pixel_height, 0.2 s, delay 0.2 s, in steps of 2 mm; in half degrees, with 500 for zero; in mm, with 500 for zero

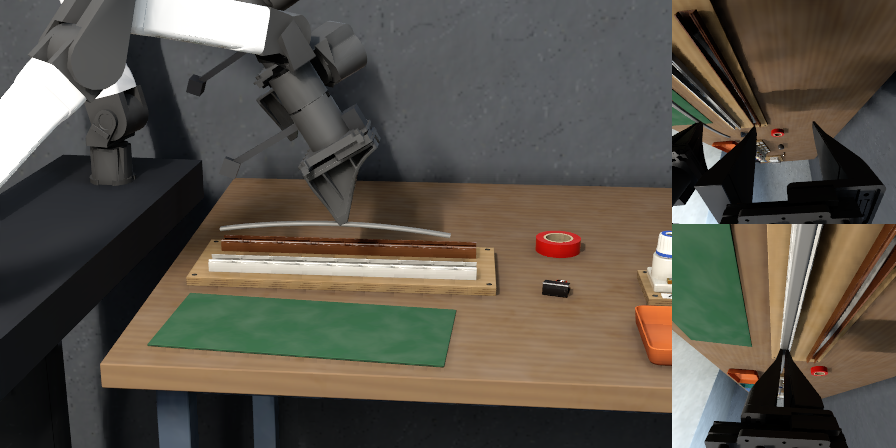R 1 441 1365, 52 85 -6, 12 0 99, 4. L -64 373 1574, 56 83 -5, 10 -1 99, 75. Camera 1334, 0 31 95, 100 1 0

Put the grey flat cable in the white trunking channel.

R340219442499500501496 L292125481
